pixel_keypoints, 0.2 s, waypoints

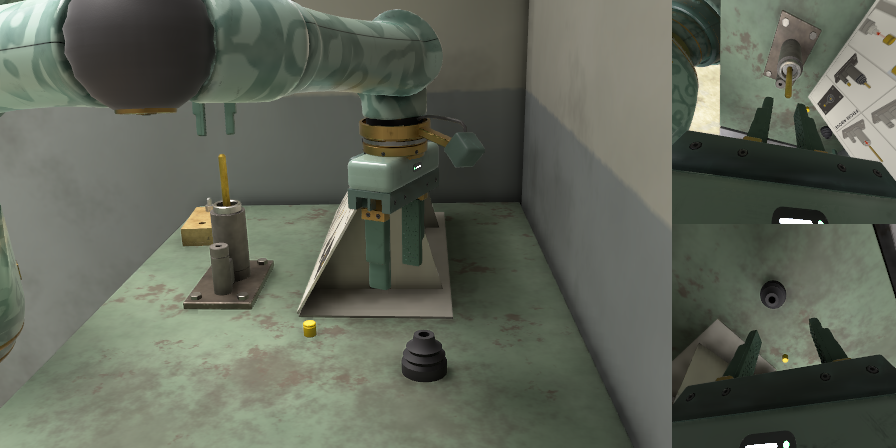R 63 42 735, 4 95 31, -53 28 -80, 62. L -165 -134 970, 5 100 6, 100 -6 2, 28. Base. Camera 400, -5 -95 -31

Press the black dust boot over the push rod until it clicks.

R573413507591560507556600507 L349210576371330575338333574 B500500500
